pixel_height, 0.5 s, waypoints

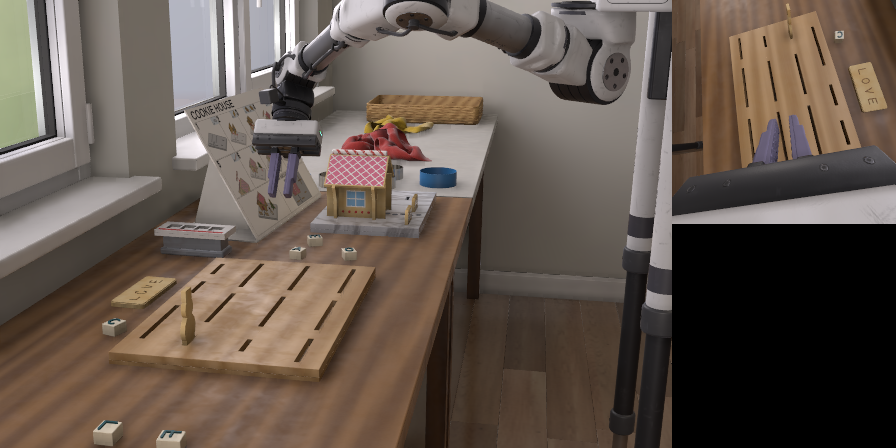R -95 337 1474, -12 81 -57, -98 1 21, 16. Base. Camera 511, 0 26 97, 100 0 0

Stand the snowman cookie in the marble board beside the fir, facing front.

R223225162500499500500 B500500500
